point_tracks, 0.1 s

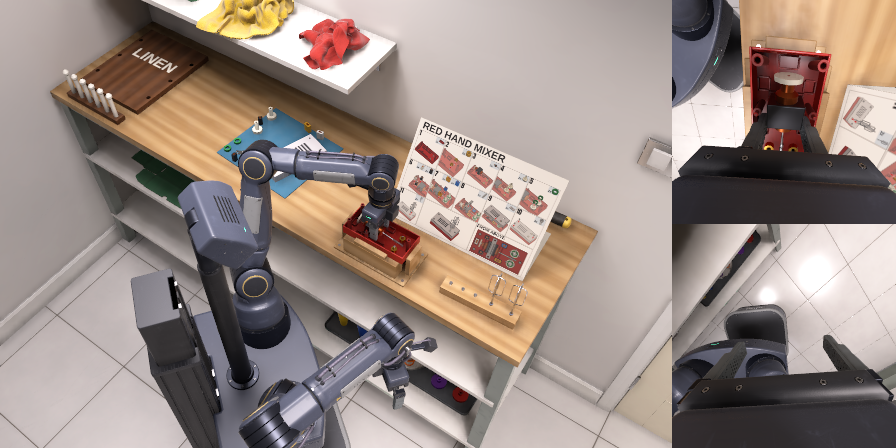R 121 363 1515, 2 61 79, 29 75 -59, 110. L 116 13 1750, 1 61 79, 59 -64 49, 44. Base. Camera 1484, -2 -62 -79
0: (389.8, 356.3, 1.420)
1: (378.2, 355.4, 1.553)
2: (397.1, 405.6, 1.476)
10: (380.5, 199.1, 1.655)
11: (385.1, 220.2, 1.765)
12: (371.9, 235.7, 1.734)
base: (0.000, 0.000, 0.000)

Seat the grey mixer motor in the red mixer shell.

0: (389.7, 356.1, 1.420)
1: (378.2, 355.2, 1.553)
2: (397.1, 405.4, 1.476)
10: (379.6, 200.5, 1.662)
11: (383.4, 222.8, 1.770)
12: (372.4, 235.8, 1.744)
